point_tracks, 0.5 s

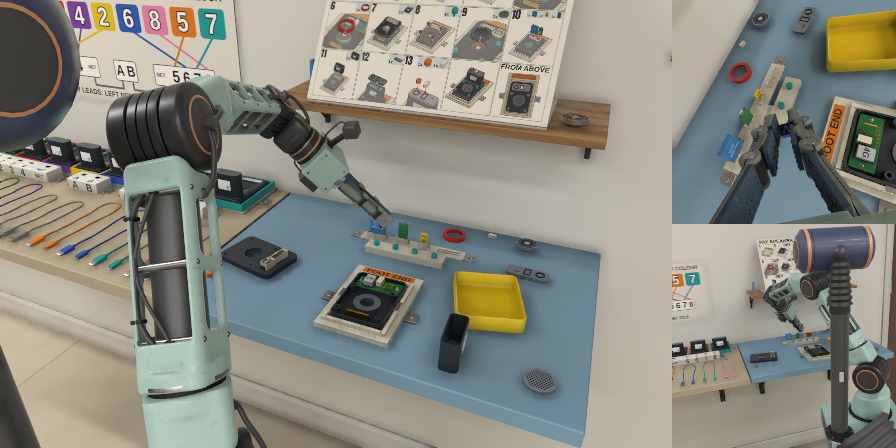R 83 -19 1016, 69 59 42, 12 48 -87, 13. Base. Camera 578, -1 -88 -48
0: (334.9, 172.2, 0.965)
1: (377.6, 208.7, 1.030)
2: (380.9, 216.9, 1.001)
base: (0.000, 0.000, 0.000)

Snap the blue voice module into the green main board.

0: (341.3, 206.1, 0.932)
1: (387.2, 255.6, 0.955)
2: (383.9, 261.4, 0.939)
